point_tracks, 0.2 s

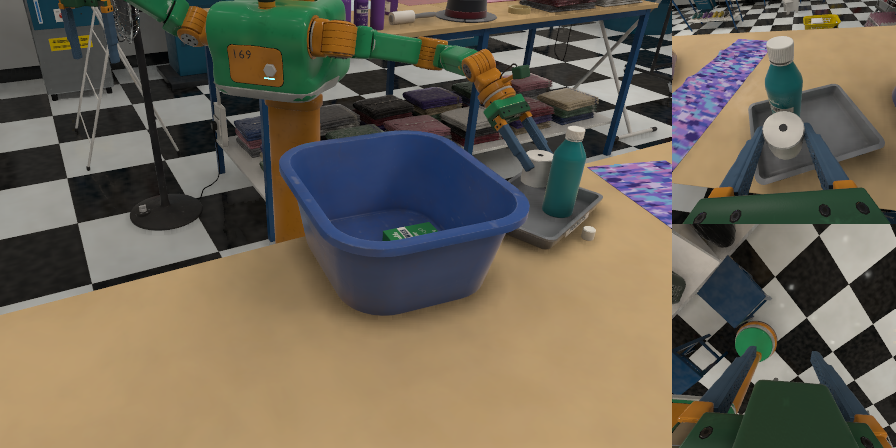R -491 -345 1170, -1 85 52, -95 -17 26, 80. L 392 -123 1111, 45 87 -22, -81 30 -50, 54. Camera 553, 1 -86 -52
0: (81.5, -9.0, 1.108)
1: (115.3, 55.9, 1.157)
2: (74.2, 51.4, 1.184)
10: (505.2, 108.5, 1.138)
11: (524.8, 164.1, 1.093)
12: (549.2, 154.9, 1.130)

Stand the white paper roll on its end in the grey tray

0: (81.4, -9.1, 1.108)
1: (115.3, 55.8, 1.157)
2: (74.2, 51.3, 1.184)
10: (504.1, 116.5, 1.147)
11: (525.1, 171.2, 1.105)
12: (546.1, 163.1, 1.137)
